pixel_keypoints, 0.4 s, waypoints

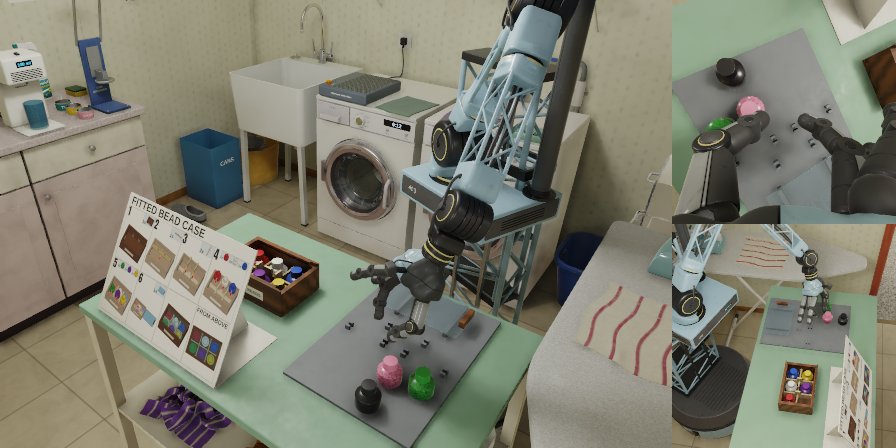R 108 202 1096, -46 78 42, -38 -60 70, 38, tips 0 -32 176, 30 124 157, 0 30 179, -30 123 159. Camera 1670, 1 -86 -51

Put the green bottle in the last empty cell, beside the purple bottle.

R632624444604707444589672446t500500500m500500500r500502498
